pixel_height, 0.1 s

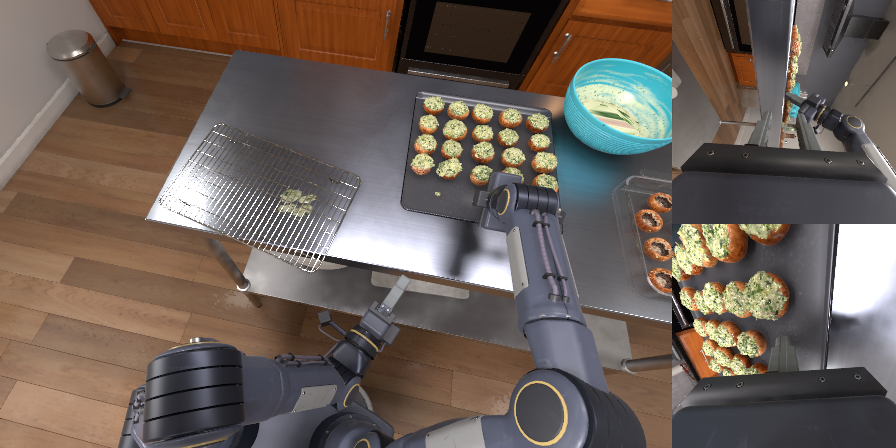R 334 655 404, 12 82 56, -17 57 -80, 0. L 135 675 211, 60 0 80, 0 -100 0, 35. Camera 676, 0 89 46, 100 0 0

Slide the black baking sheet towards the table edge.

R481201012499500500501 L400284001500500500496
